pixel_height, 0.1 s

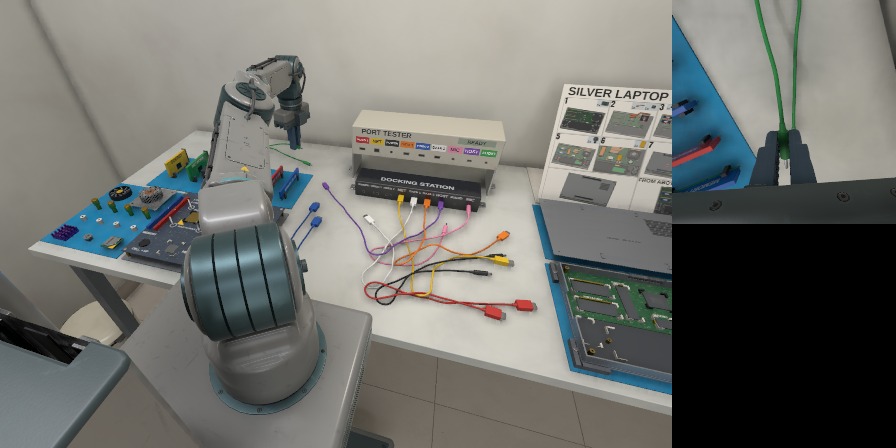R -143 483 970, -1 100 0, 59 0 81, 9. Base. Camera 550, -2 64 77, 100 3 0

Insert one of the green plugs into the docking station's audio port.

R303130116500500500491 B500500500
